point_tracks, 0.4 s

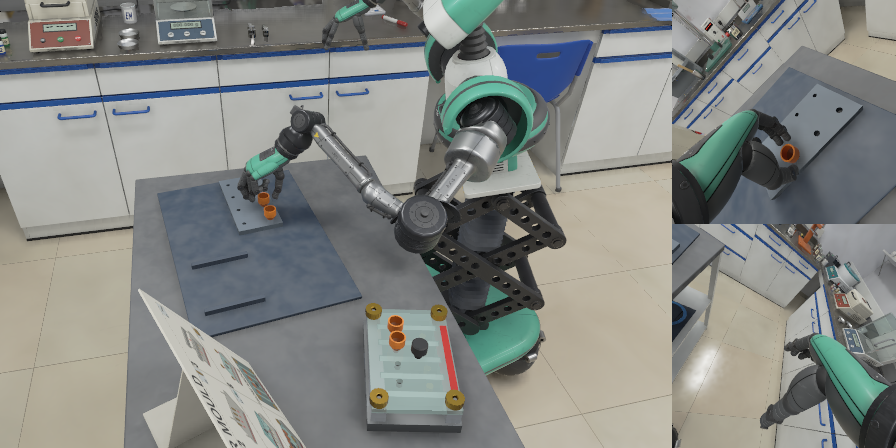R 30 -523 1716, -3 79 61, -100 -4 0, 96, tips 15 -12 123, 21 106 124, 4 106 125, -13 107 122, -28 104 102. L -171 -70 1376, -3 79 61, 99 -4 10, 38, tips 15 -20 124, 24 -73 126, 7 -74 125, -10 -40 66, -21 -39 60. Base. Camera 844, 3 -79 -61
0: (346.9, 3.3, 1.642)
1: (365.1, 45.6, 1.716)
2: (325.6, 44.2, 1.716)
3: (0.015, -0.012, 0.123)
4: (0.021, 0.106, 0.124)
5: (0.004, 0.106, 0.125)
6: (-0.013, 0.107, 0.122)
7: (-0.028, 0.104, 0.102)
10: (260.1, 149.1, 1.302)
11: (275.0, 192.8, 1.379)
12: (250.2, 193.7, 1.373)
13: (0.015, -0.020, 0.124)
14: (0.024, -0.073, 0.126)
15: (0.007, -0.074, 0.125)
16: (-0.010, -0.040, 0.066)
17: (-0.021, -0.039, 0.060)
base: (0.000, 0.000, 0.000)

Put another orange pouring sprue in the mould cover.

0: (347.0, 3.2, 1.642)
1: (365.1, 45.6, 1.716)
2: (325.7, 44.2, 1.716)
10: (260.2, 152.7, 1.307)
11: (275.1, 196.0, 1.384)
12: (250.3, 197.0, 1.378)
